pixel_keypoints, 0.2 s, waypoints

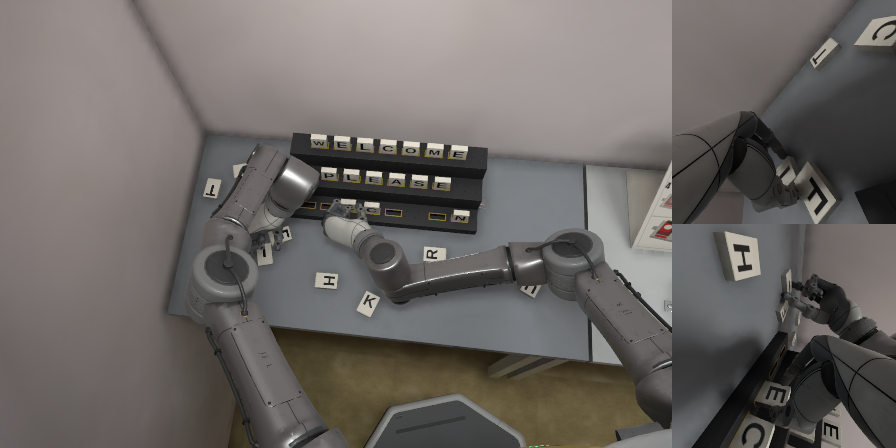R 25 -37 1273, 16 -58 80, -99 -9 14, 18, tips 15 26 134, 16 72 135, 7 48 68, -11 47 60. L -166 53 1296, 10 66 75, 99 -14 -1, 25, tips 14 -22 134, 16 -80 136, 7 -47 80, -11 -44 71. Base. Camera 2088, -6 -35 -94

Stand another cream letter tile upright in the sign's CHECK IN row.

R502524505516477505503475504t500500500i500501501m500500500r500500500 L416480502435531502419535502t501495500i500507500m500501500r500500500 B500500500
